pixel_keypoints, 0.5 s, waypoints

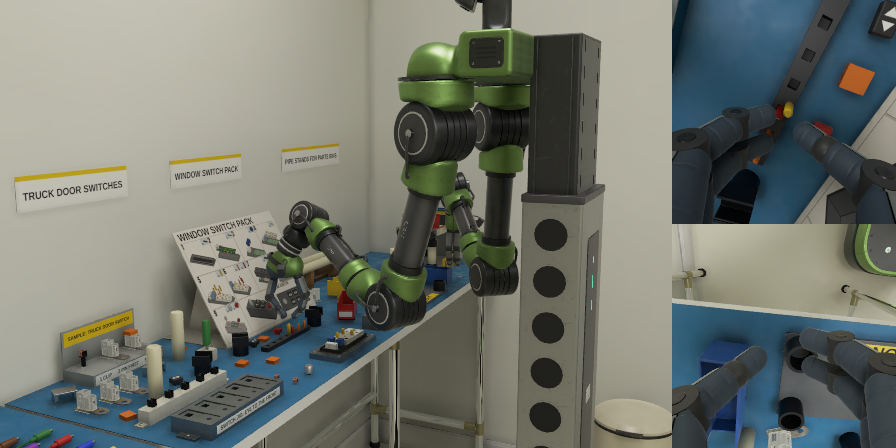R 355 104 2203, 1 99 15, -28 15 -95, 24, tips 0 -21 146, 12 20 147, -12 20 147. L -114 214 1796, 9 99 8, -99 8 14, 13, tips 0 15 145, 12 -14 147, -12 -15 147. Base. Camera 545, -1 -99 -16

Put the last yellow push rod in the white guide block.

R617491500618548502616552498t500500500i500500500m500499500 L448572502444645502460643502t500500500i500499500m500499500 B500499500
